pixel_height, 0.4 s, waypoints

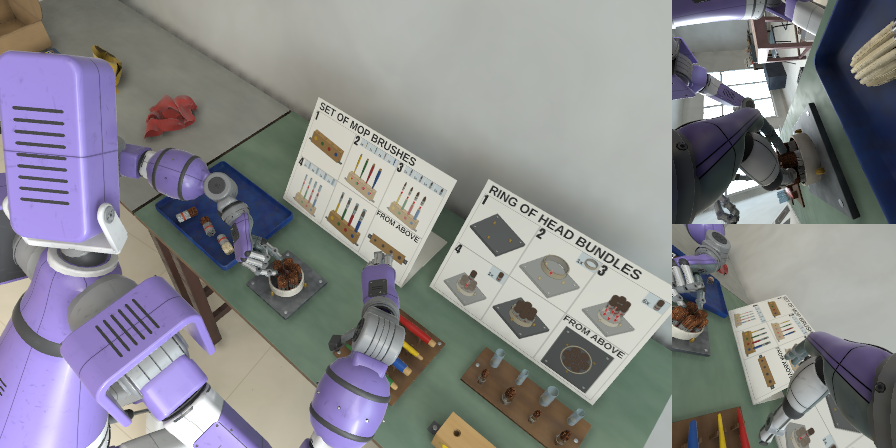R 93 891 546, 25 88 40, -11 -39 91, 96, tips 15 -12 123, 21 106 124, 4 106 125, -13 107 122. L -141 1002 685, 83 52 -20, 23 0 97, 13, tips 15 -28 124, 15 -69 125, 7 -44 63, -10 -43 56. Base. Camera 1062, 0 78 63, 100 0 0

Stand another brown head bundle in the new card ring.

R379289170t500500500i500500500r500500500 L275262062500500500504t500504500i500499500m499501509r500503508
